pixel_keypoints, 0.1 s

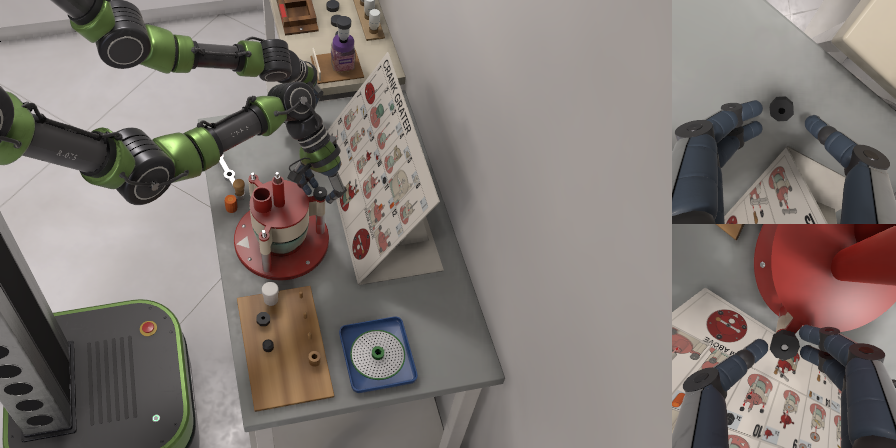R -33 -69 1778, -1 58 81, -79 -50 35, 31, tips 0 -25 145, 12 23 146, -12 24 147. L -85 -264 2054, -1 58 82, 76 -53 38, 42, tips 0 30 146, 12 -30 147, -12 -29 146. Base. Camera 1570, 2 -58 -82

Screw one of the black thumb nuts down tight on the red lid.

R472396500481459500465443499t500500500i500500500m500500500 L463284500475326500453347499i500500500m500499500 B500500500
